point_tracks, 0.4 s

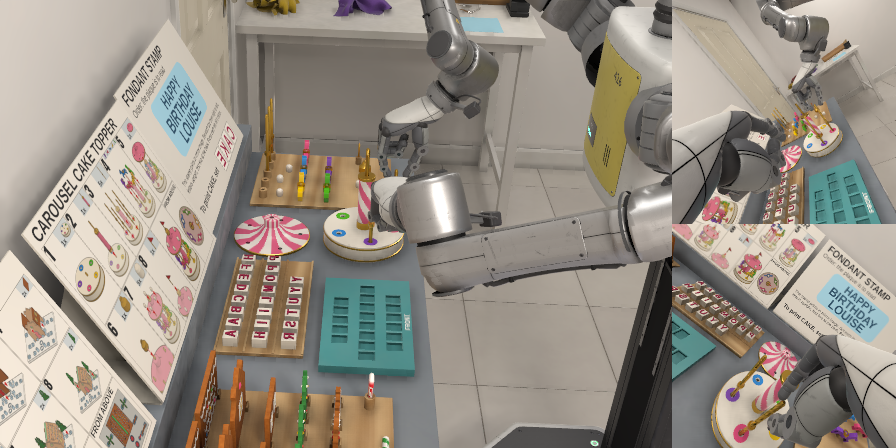R 115 -99 1545, -8 85 52, -100 -6 -5, 9, tips 16 33 134, 17 69 136, 7 47 77, -11 43 70. L 85 22 1193, -11 63 77, 21 77 -60, 0, tips 27 -85 102, 31 -119 131, 5 -44 70, -10 -41 63. Base. Camera 1768, 3 -86 -51
0: (404.7, 110.8, 1.483)
1: (404.5, 170.5, 1.546)
2: (389.1, 169.6, 1.544)
3: (0.016, 0.033, 0.134)
4: (0.017, 0.069, 0.136)
5: (0.007, 0.047, 0.077)
6: (-0.011, 0.043, 0.070)
10: (408.9, 182.9, 1.100)
11: (396.0, 244.0, 1.187)
12: (392.5, 233.2, 1.199)
13: (0.027, -0.085, 0.102)
14: (0.031, -0.119, 0.131)
15: (0.005, -0.044, 0.070)
16: (-0.010, -0.041, 0.063)
base: (0.000, 0.000, 0.000)

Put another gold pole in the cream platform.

0: (398.8, 82.6, 1.480)
1: (399.0, 143.6, 1.543)
2: (383.7, 142.7, 1.541)
4: (0.016, 0.068, 0.136)
5: (0.007, 0.047, 0.080)
6: (-0.011, 0.043, 0.071)
10: (409.2, 182.9, 1.100)
11: (396.2, 244.1, 1.186)
12: (392.7, 233.3, 1.198)
15: (0.005, -0.043, 0.070)
